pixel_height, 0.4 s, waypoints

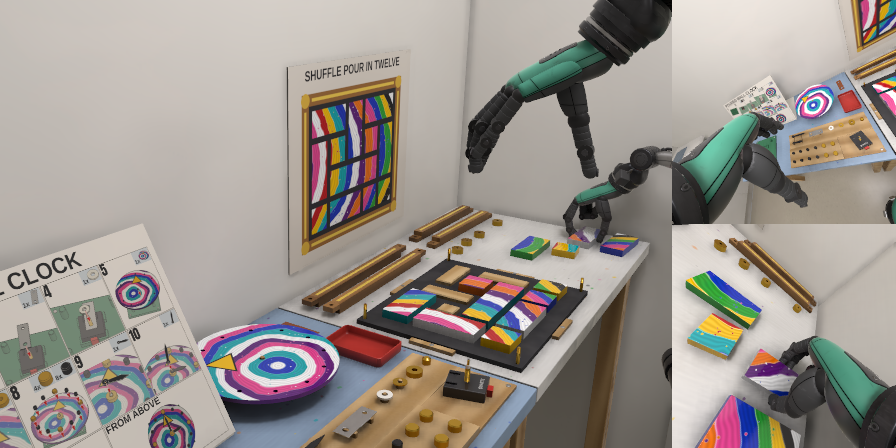R 590 559 1620, 1 100 0, -80 0 60, 45, tips 15 16 124, 24 76 126, 6 76 125, -10 40 62, -21 39 56. L 217 188 781, 0 100 0, 96 0 -28, 96, tips 15 12 123, 21 -106 124, 4 -106 125, -13 -107 122, -28 -104 102. Base. Camera 574, 0 32 95, 100 -1 0

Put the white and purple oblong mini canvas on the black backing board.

R578216059500515500485t501515498i499492499m500492498r500500497l500500497 L532162386500500500500 B500500500
